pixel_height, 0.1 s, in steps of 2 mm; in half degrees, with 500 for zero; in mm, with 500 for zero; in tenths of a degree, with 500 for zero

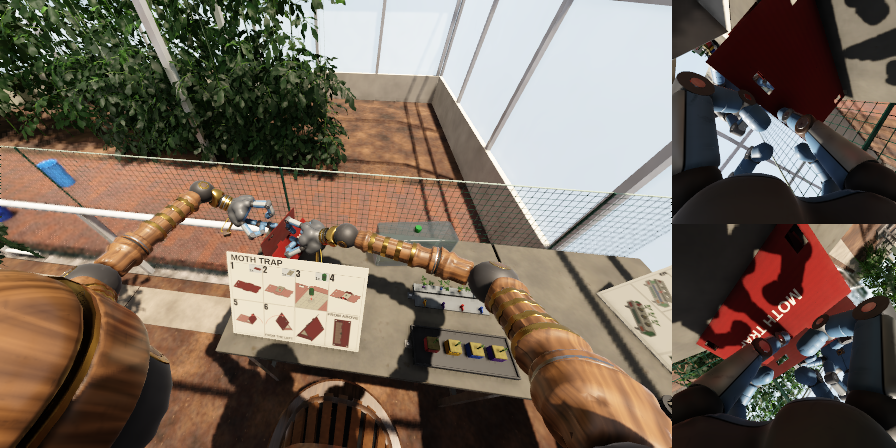R -178 719 576, -76 53 38, -47 -85 24, 16, tips 0 -1 179, 34 0 132, 0 34 132, -34 0 132. L -251 678 612, 84 53 -10, -53 85 7, 15, tips 0 0 179, 35 0 132, 0 -35 132, -34 0 132. Base. Camera 1631, 0 74 67, 100 0 0

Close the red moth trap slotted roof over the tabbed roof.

R291237455500500500501t500499500i500500500m500500500r500500500 L278228469500500500501t500501500i500500500m500500500r500500500
